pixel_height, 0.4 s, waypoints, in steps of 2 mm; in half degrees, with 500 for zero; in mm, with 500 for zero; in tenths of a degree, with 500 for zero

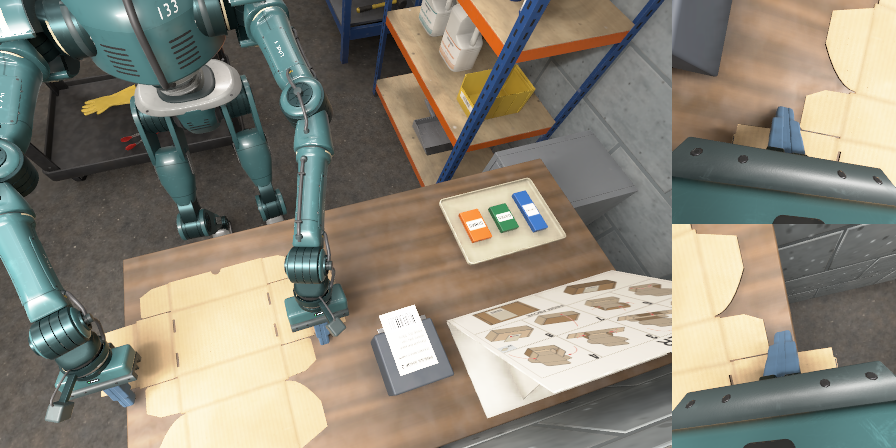R -378 750 6, 14 89 -43, -96 1 -29, 0. L -10 751 119, 13 90 -42, -96 0 -29, 0. Base. Camera 1623, 2 89 45, 100 -2 0

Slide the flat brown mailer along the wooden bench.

R130397429501500500500 L323337430500500500500 B500500500
